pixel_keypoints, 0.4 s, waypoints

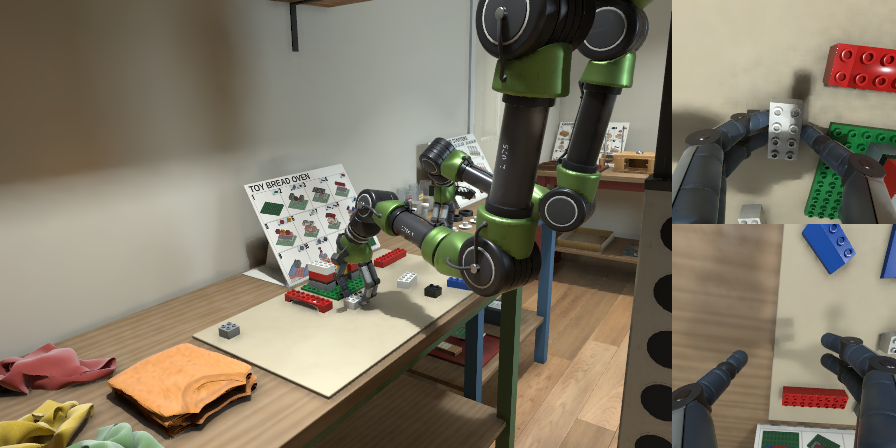R 309 21 1476, 4 97 25, -48 24 -84, 74, tips 0 -46 146, 12 45 147, -12 45 147. L 49 170 1233, 6 97 24, -78 -11 62, 29, tips 0 24 146, 12 -22 146, -12 -22 147. Base. Camera 1317, -4 -96 -26

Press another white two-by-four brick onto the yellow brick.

R607448500612504503602517498t500500500i500501500m500500500 L517525498513595493524599502t500483494i500512497m500512497 B500500500
